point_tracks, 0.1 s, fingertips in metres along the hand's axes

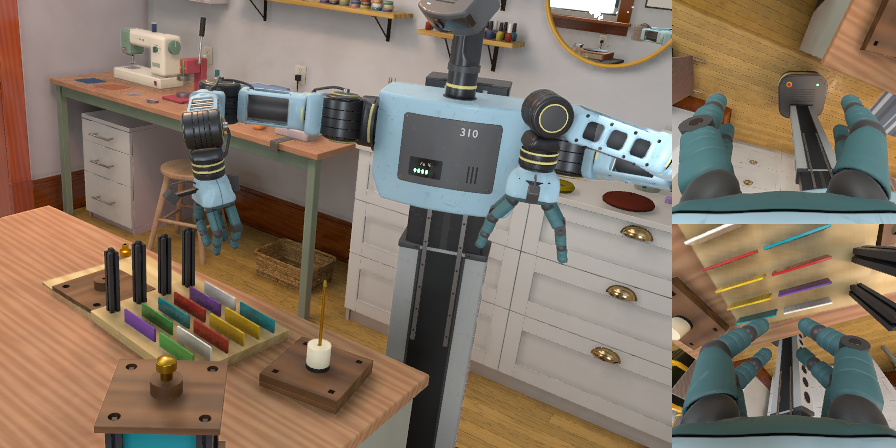R -221 32 1349, 7 91 41, -54 -31 78, 29, tips 19 -23 131, 19 22 131, -19 22 131, -19 -22 131. L 310 33 1183, -8 93 37, -96 -18 24, 112, tips 19 66 131, 19 -66 131, -19 -66 131, -19 66 131. Base. Camera 712, 8 -93 -36
0: (210.0, 180.9, 1.300)
1: (224.4, 244.1, 1.330)
2: (213.8, 235.8, 1.368)
3 thumb: (0.019, -0.023, 0.131)
4 index: (0.019, 0.022, 0.131)
5 middle: (-0.019, 0.022, 0.131)
6 ring: (-0.019, -0.022, 0.131)
10: (534.2, 174.2, 1.139)
11: (481.3, 235.6, 1.198)
12: (561.7, 250.1, 1.167)
13 thumb: (0.019, 0.066, 0.131)
14 index: (0.019, -0.066, 0.131)
15 middle: (-0.019, -0.066, 0.131)
16 ring: (-0.019, 0.066, 0.131)
base: (0.000, 0.000, 0.000)

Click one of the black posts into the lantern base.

0: (203.1, 165.2, 1.349)
1: (214.4, 227.0, 1.378)
2: (202.4, 219.3, 1.414)
6 ring: (-0.019, -0.023, 0.131)
10: (534.2, 174.0, 1.139)
11: (481.4, 235.6, 1.198)
12: (561.8, 250.0, 1.167)
